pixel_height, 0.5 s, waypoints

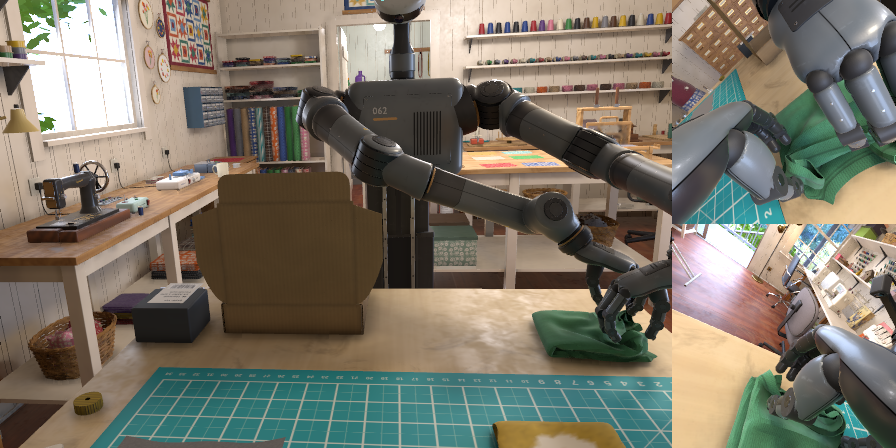R 523 413 931, 13 99 -5, 90 -14 -40, 30, tips 17 23 124, 26 70 125, 6 70 124, -15 70 121. L 489 412 817, -4 100 1, 97 4 -23, 45, tips 17 -16 124, 26 -78 125, 6 -78 125, -15 -78 121. Base. Camera 470, -1 24 97, 100 4 0

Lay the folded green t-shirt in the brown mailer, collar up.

R622282098499501498499t500499500i501500499m500500500r500499500 L638306099501499501501t500500500i500500500m500499500r500500500
